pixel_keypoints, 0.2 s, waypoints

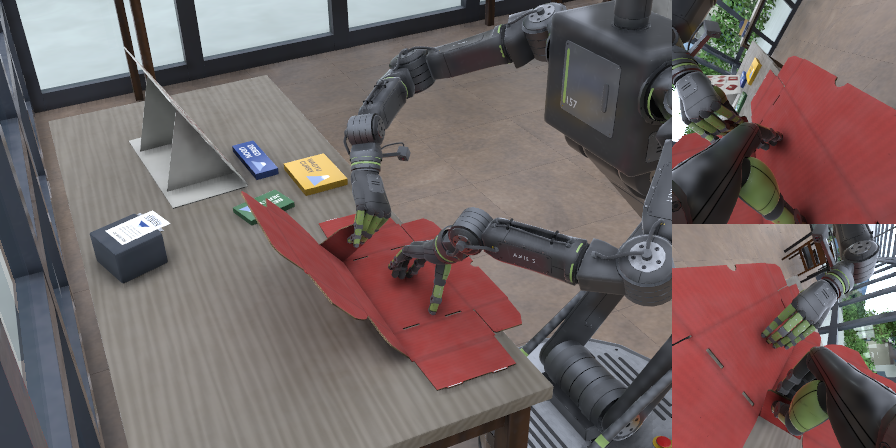R 52 32 1645, -35 87 35, 46 49 -74, 0, tips 14 29 123, 20 42 122, 4 40 121, -12 47 122, -28 88 110. L 164 129 1570, -24 86 44, 36 50 -79, 96, tips 10 14 121, 21 -108 123, 4 -108 125, -13 -107 122, -28 -104 102. Base. Camera 975, -7 -84 -54

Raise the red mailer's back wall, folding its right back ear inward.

R554456505529529504534538504t505527490i498482489m501497499r500501500l500501500 L602530504597633507572585503t510493502i500499499m500500500 B500500500
